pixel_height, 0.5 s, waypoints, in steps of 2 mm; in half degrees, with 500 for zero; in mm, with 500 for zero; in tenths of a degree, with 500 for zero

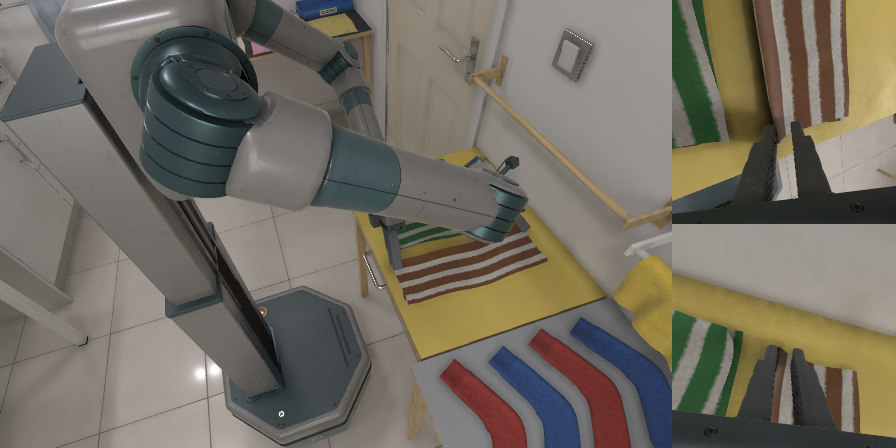R 440 850 656, 62 78 -2, 28 -24 -93, 16. L 80 854 555, 14 88 -45, 26 -47 -85, 17. Base. Camera 1641, -7 77 63, 100 9 0

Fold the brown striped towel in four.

R518219397500500500500 L393256396500500500499 B500500500
